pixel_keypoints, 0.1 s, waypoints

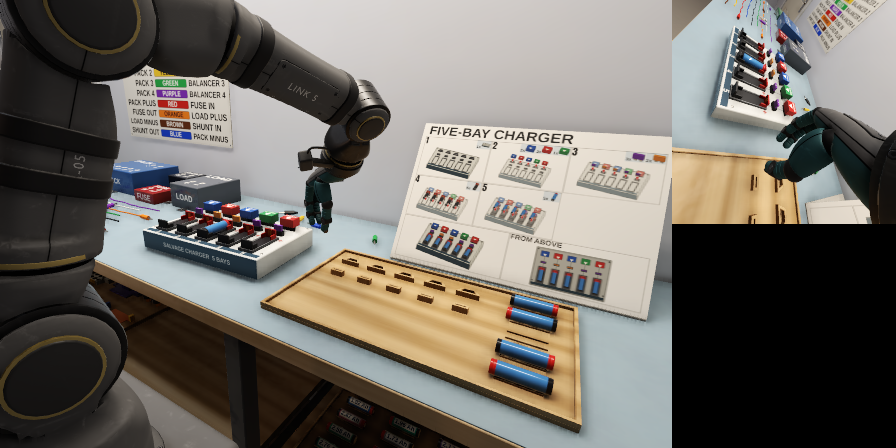R -29 -3 638, -3 95 32, -42 -31 85, 30, tips 12 18 104, 18 61 106, 4 60 105. Base. Camera 1130, 3 -95 -32

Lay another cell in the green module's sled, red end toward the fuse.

R530398446530515441521499458t500501500i500500500m500499500 B501501501
